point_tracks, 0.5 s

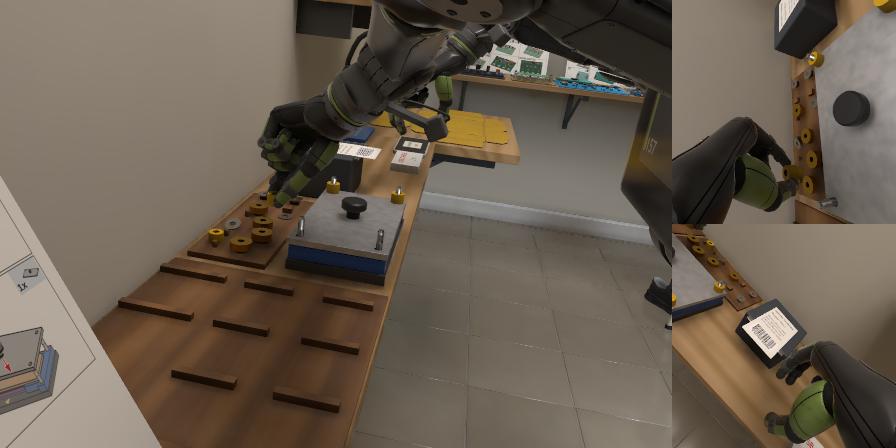R 143 -168 1082, -10 93 36, -99 -7 -9, 43, tips 15 18 125, 24 75 126, 6 76 125, -10 40 66, -22 39 60. L -72 -39 773, -55 83 11, 39 37 -84, 5, tips 15 -31 124, 16 -59 125, 7 -44 64, -10 -41 57, -21 -41 52. Base. Camera 327, 10 -93 -35
0: (428.0, 55.4, 1.039)
1: (435.2, 127.9, 1.085)
2: (399.8, 124.8, 1.080)
3: (0.015, 0.018, 0.125)
4: (0.024, 0.075, 0.126)
5: (0.006, 0.076, 0.125)
6: (-0.010, 0.040, 0.066)
7: (-0.022, 0.039, 0.060)
10: (329.6, 109.2, 0.759)
11: (279.8, 195.0, 0.762)
12: (273.6, 188.4, 0.783)
13: (0.015, -0.031, 0.124)
14: (0.016, -0.059, 0.125)
15: (0.007, -0.044, 0.064)
16: (-0.010, -0.041, 0.057)
17: (-0.021, -0.041, 0.052)
base: (0.000, 0.000, 0.000)

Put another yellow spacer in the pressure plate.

0: (427.9, 55.5, 1.039)
1: (435.2, 127.9, 1.085)
2: (399.8, 124.9, 1.080)
4: (0.024, 0.076, 0.125)
7: (-0.021, 0.039, 0.060)
10: (430.2, 118.7, 0.714)
11: (376.3, 209.4, 0.718)
12: (368.8, 203.5, 0.735)
13: (0.016, -0.042, 0.121)
14: (0.017, -0.048, 0.122)
15: (0.007, -0.045, 0.063)
16: (-0.010, -0.042, 0.056)
17: (-0.021, -0.041, 0.051)
